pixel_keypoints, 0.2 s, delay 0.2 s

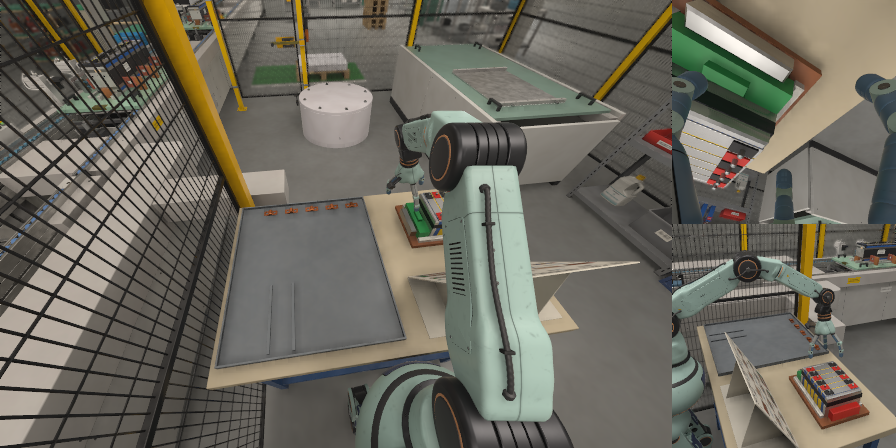R 275 -117 851, 24 57 79, -17 -77 61, 133, tips 0 -77 146, 64 37 147, -63 36 147. Base. Camera 705, 0 -64 -77

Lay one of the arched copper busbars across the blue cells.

R543427563566460573537453538t500513500i483490500m517490500 B500500500
